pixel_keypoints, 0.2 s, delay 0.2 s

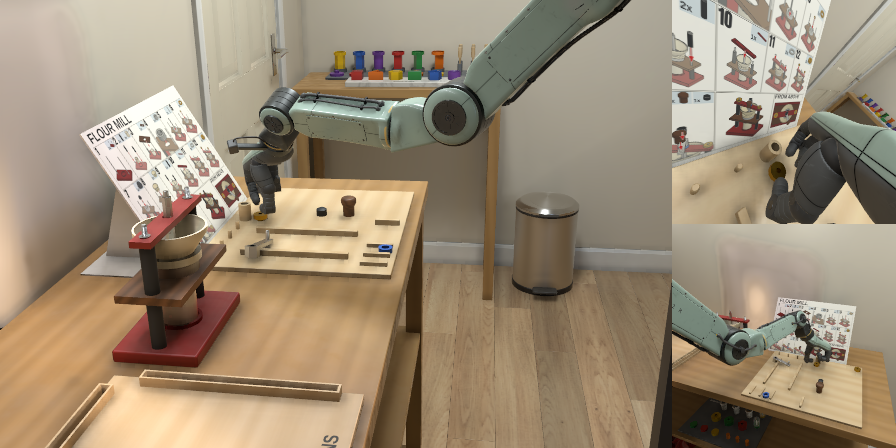R -155 -31 1621, 3 93 36, -37 -33 87, 23, tips 22 27 128, 22 86 131, 8 53 90, -13 49 79. Base. Camera 582, -3 -93 -36

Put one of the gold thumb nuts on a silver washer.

R421403503429490501422479504t500500501i500500500m500500500r500500500 B500500500
